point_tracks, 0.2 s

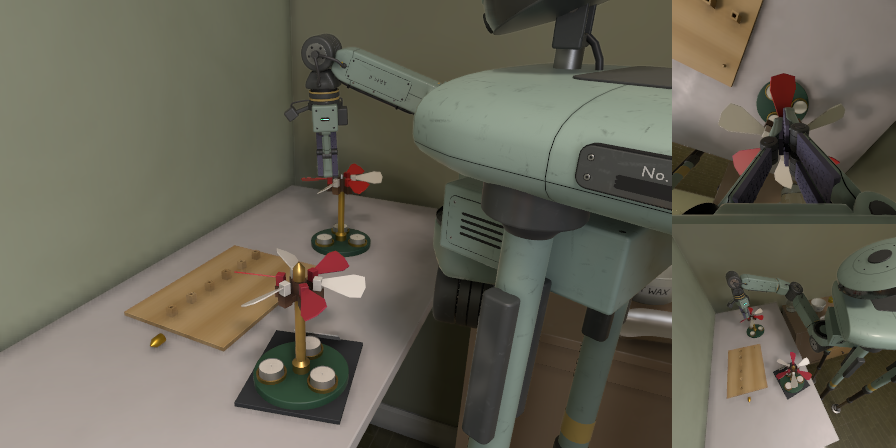R -18 -120 1112, 4 91 41, -2 -41 91, 0. Base. Camera 1362, 1 -92 -39
0: (324.2, 114.1, 1.063)
1: (326.9, 170.0, 1.103)
2: (326.9, 167.1, 1.121)
base: (0.000, 0.000, 0.000)

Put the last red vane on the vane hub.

0: (324.4, 115.0, 1.064)
1: (327.1, 170.8, 1.105)
2: (327.0, 167.8, 1.123)
